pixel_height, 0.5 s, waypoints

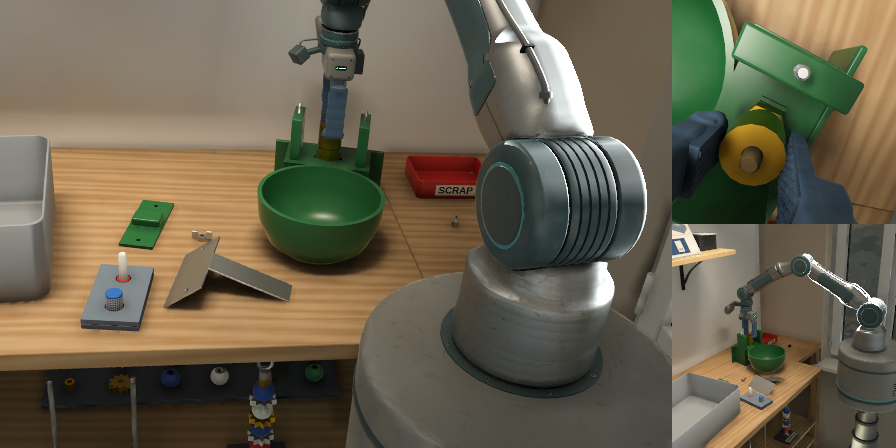R 45 586 1362, -1 100 0, -11 0 99, 40. Base. Camera 741, 5 50 86, 100 -9 0

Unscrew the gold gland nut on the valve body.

R321124155501403500491 B500500500
